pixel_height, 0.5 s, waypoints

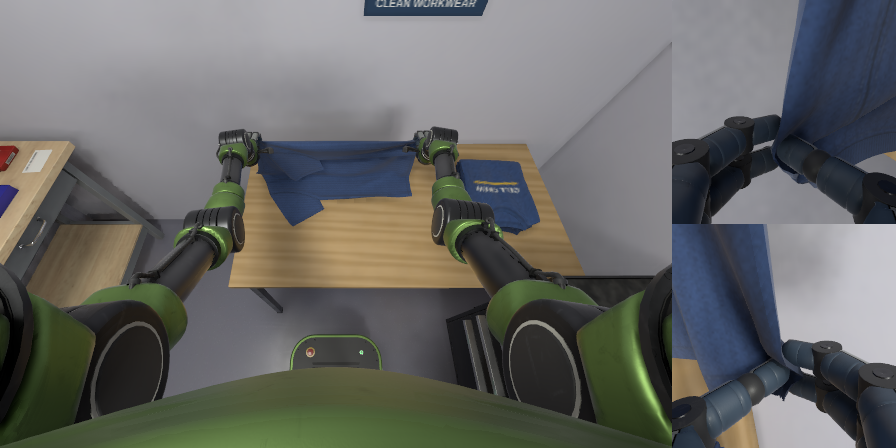R 316 752 755, 0 46 89, -1 -89 46, 0, tips 0 -5 141, 12 7 144, -12 8 145. L -301 752 749, -1 45 89, 0 89 -45, 0, tips 0 4 140, 12 -9 146, -12 -9 145. Base. Head 0 62. Camera 1003, 0 89 46, 100 0 0

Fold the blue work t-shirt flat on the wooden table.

R417146237497500500500t500522485i500480490m500479489 L256148237497501500500t500479486i500521488m500522488 B500500500 E500500
